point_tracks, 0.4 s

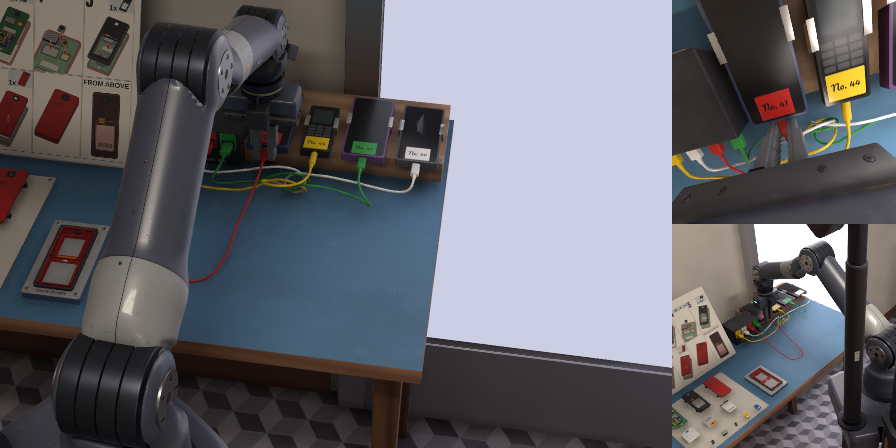R -111 -115 1746, -1 71 71, 99 12 -10, 11. Base. Camera 1193, 1 -72 -70
0: (261.1, 88.5, 1.661)
1: (254.0, 148.4, 1.748)
2: (273.7, 150.6, 1.745)
base: (0.000, 0.000, 0.000)

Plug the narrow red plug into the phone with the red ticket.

0: (260.9, 87.1, 1.657)
1: (249.0, 146.6, 1.745)
2: (278.2, 149.9, 1.740)
